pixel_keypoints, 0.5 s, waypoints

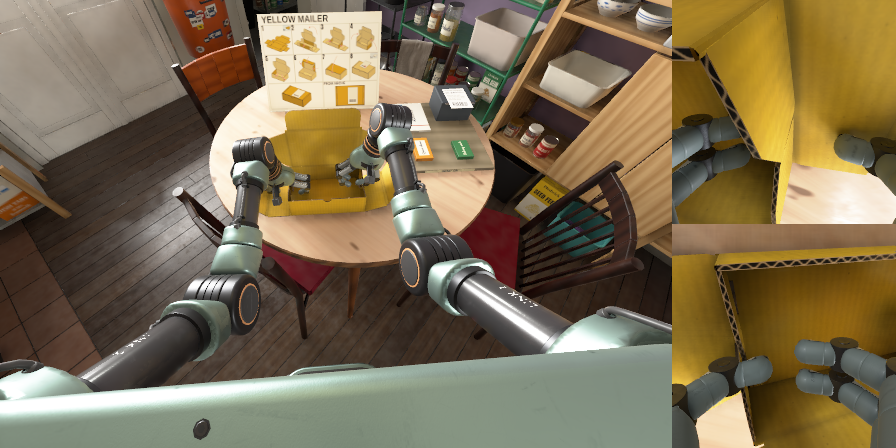R 46 -117 777, -30 44 85, -95 -9 -29, 15, tips 0 -17 130, 12 15 130, -12 15 130. L -131 -101 811, 20 21 96, -98 7 19, 56, tips 0 43 129, 12 -31 131, -12 -31 131. Base. Camera 1395, 0 -55 -84

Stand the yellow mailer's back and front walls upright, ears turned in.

R532402516522443514507440510t500491506i500500500m500500500 L429403410438434423461430423t500490501i500500500m500500500 B500500500
